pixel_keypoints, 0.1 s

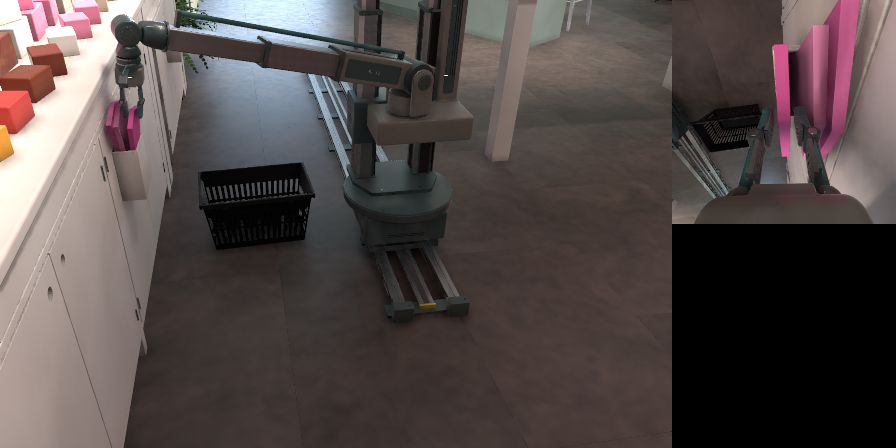R -578 -319 1661, -11 84 53, -98 0 -19, 26. Base. Camera 1383, 0 -84 -54

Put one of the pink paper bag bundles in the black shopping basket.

R294270499306332499289331499 B500500500
